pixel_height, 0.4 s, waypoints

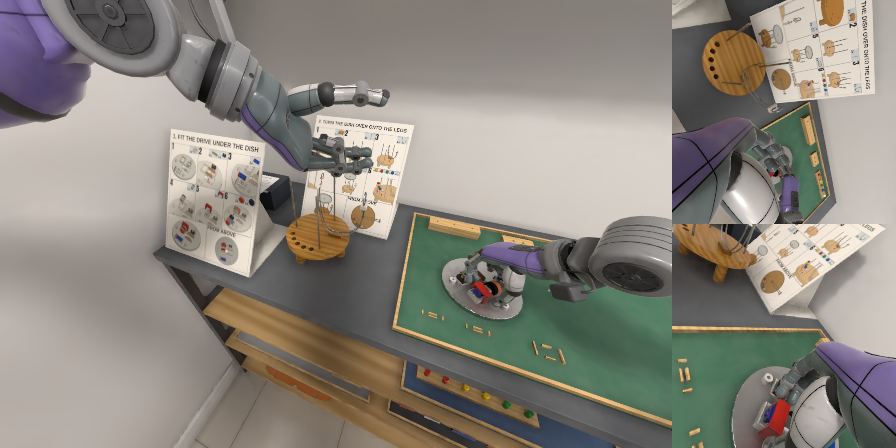R 297 382 268, 0 100 0, -31 0 95, 43, tips 15 18 124, 24 76 126, 6 76 125, -10 40 66. L 39 85 282, 100 4 2, 5 -91 -42, 71, tips 15 -4 124, 24 -89 126, 6 -90 125, -10 -40 66. Base. Head 0 39. Camera 426, 0 63 78, 100 0 0

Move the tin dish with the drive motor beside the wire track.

R483287044500500500494t500505500i500495500m500495500r500500500 L367132341501500500497t500498500m500501500r500499499 B500500500 E500500
